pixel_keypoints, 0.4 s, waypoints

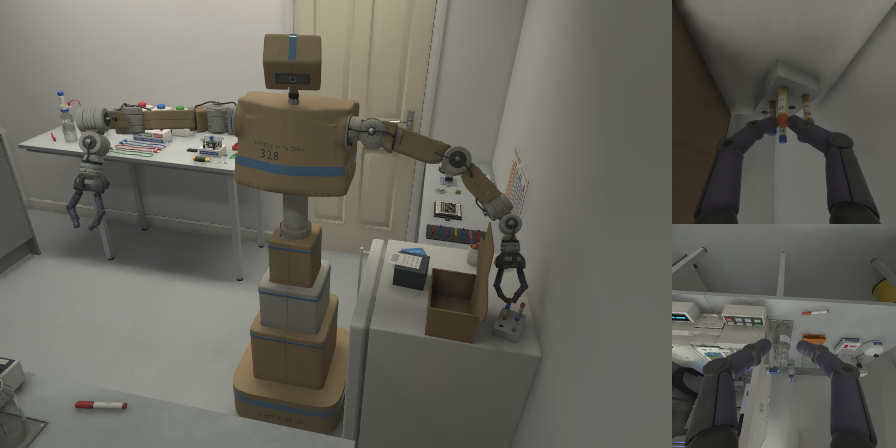R -734 1 1347, -13 99 0, 98 13 -15, 29, tips 0 -23 146, 0 23 146. L 552 235 1461, -4 99 -13, 100 4 0, 8, tips 0 11 145, 0 -14 146. Base. Camera 991, 4 -87 -49

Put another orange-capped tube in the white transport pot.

R255438500t500500500i500501500 L674543492677601492671600492t500487494i500520491 B500500500
